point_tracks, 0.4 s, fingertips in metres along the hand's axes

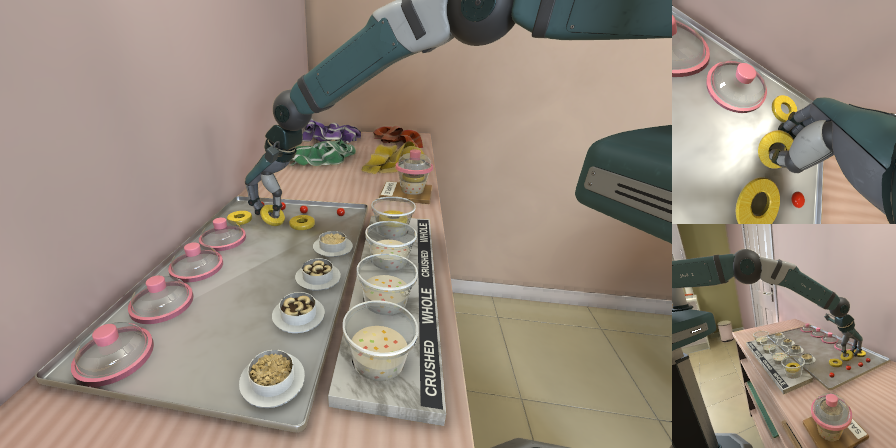R -148 -26 805, 20 91 37, -86 -2 50, 14, tips 16 33 123, 24 62 125, 6 63 125. Base. Camera 375, -2 -89 -46
0: (255.0, 159.8, 0.761)
1: (275.7, 211.4, 0.797)
2: (264.0, 211.4, 0.814)
3 thumb: (0.016, 0.033, 0.123)
4 index: (0.024, 0.062, 0.125)
5 middle: (0.006, 0.063, 0.125)
base: (0.000, 0.000, 0.000)

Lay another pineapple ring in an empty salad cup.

0: (259.5, 155.6, 0.751)
1: (275.0, 208.5, 0.794)
2: (264.4, 207.2, 0.808)
3 thumb: (0.016, 0.036, 0.123)
4 index: (0.024, 0.060, 0.125)
5 middle: (0.006, 0.061, 0.125)
